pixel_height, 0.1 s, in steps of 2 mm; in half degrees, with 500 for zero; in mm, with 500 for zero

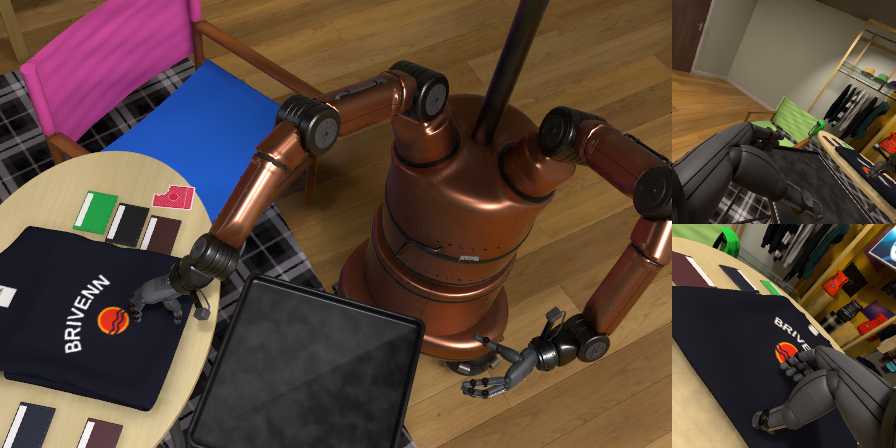R -234 1428 686, -5 99 -16, -100 -5 3, 63, tips 12 2 105, 17 77 106, 3 77 105, -10 78 102. L 364 1335 574, -94 18 30, 30 -3 95, 81, tips 13 10 103, 18 -89 104, 3 -89 105, -11 -90 102. Camera 2262, 7 84 54, 100 -8 0

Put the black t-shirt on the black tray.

R157318414501500500501t500500500i500500500m500499500r500501500 L473361463500500500500
